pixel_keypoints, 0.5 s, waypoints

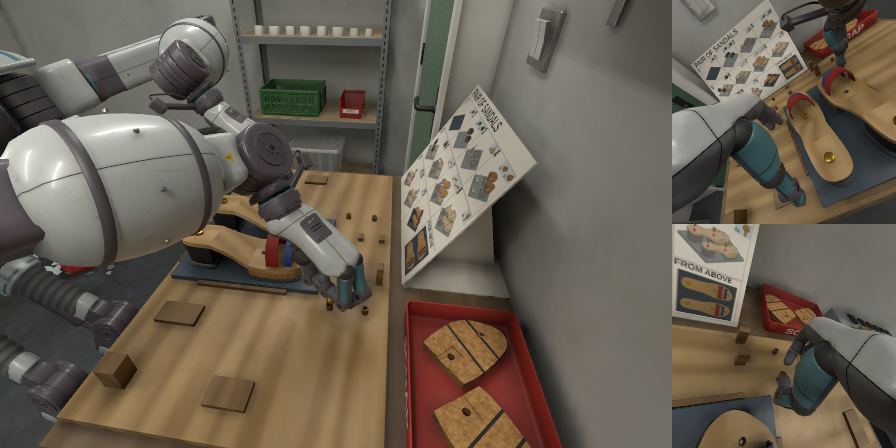R -7 122 550, 2 81 59, 78 36 -52, 9, tips 24 37 134, 26 79 136, 9 54 93. L -188 -96 743, 1 81 59, -99 -8 13, 119, tips 22 14 152, 30 -130 154, 6 -130 154. Base. Camera 463, 0 -81 -59

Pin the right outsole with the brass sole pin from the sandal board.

R490533512488610508499620513t500500500i500501500m501500500 L406357500t500500500i500501500m500500500 B500500500
